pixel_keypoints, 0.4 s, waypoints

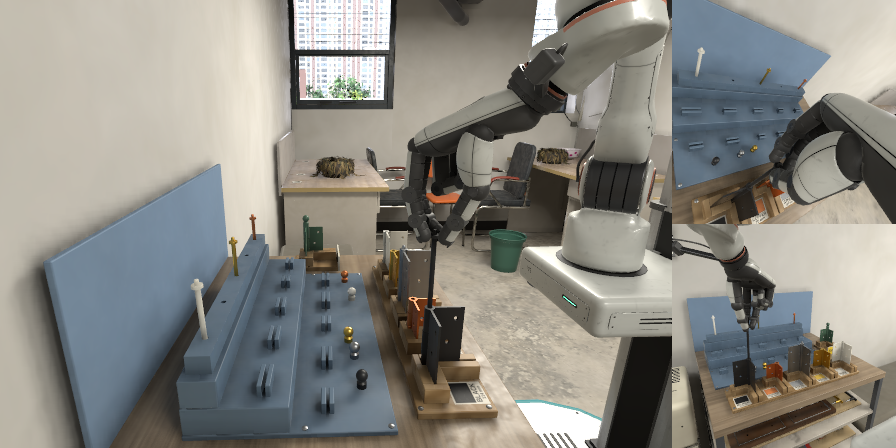R 139 8 543, -7 94 32, -73 -27 63, 1, tips 21 53 176, 34 79 178, 9 72 177, -15 61 80, -31 59 72. Base. Camera 359, 0 -96 -29

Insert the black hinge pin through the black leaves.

R612417520604546522593541516t502509498i498491497m500499499r500500500l501500500 B500500500
